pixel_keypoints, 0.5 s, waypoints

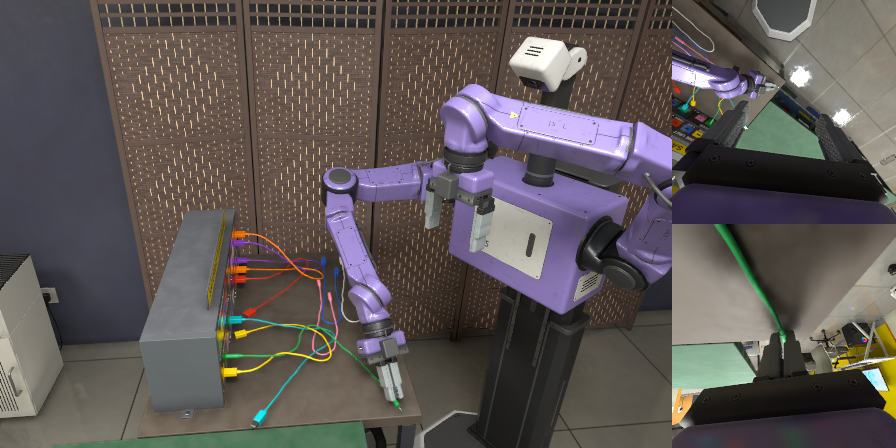R 122 357 1054, 23 96 -15, 92 -17 36, 8. L 208 14 881, -1 89 46, 59 38 -71, 94. Camera 821, 1 -89 -46

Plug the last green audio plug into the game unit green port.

R541592493534677493543679482 L625414500
